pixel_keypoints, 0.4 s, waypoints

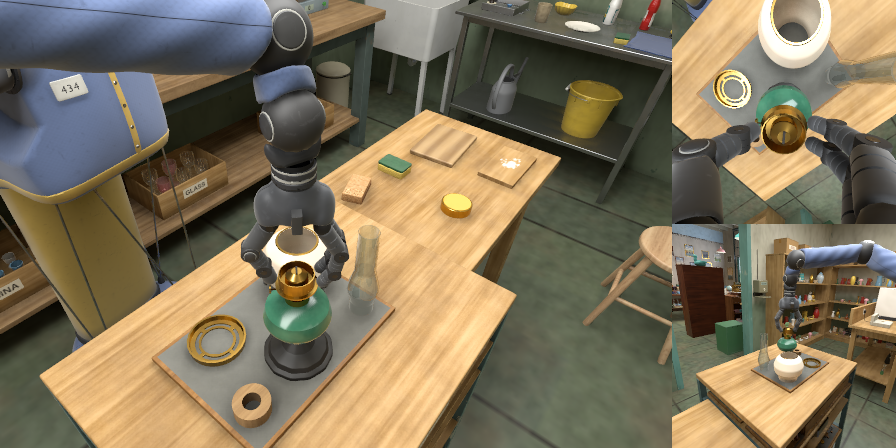R -62 75 713, -4 76 65, 99 -5 13, 60, tips 0 -42 177, 15 40 178, -15 40 178. Camera 746, 4 -76 -65

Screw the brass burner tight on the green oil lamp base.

R458482498442594467477548528t500500500i500500500m500501500
